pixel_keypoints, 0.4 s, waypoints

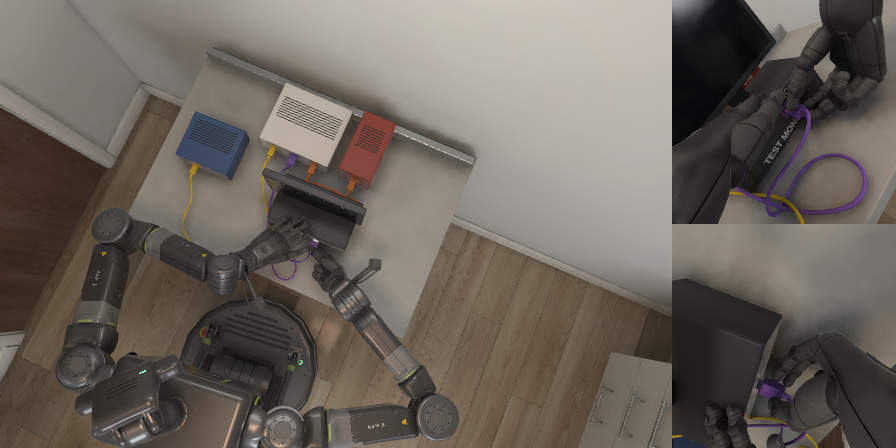R -56 71 1323, -67 -64 38, 28 26 92, 18, tips 15 31 124, 24 62 125, 6 65 125, -10 40 66, -21 38 60. L -140 70 1330, 14 3 99, -79 61 9, 30, tips 55 -104 74, 27 -143 97, 4 -155 100, -17 -144 98, -40 -123 85. Base. Camera 1363, 0 -15 -99

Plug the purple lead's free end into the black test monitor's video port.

R509585502477538505480541499t500501500i499498500m500492500r500500500l500500500 L439536517440546514451535518t500500500i497507508m506530524r498506506l500500501 B500500500
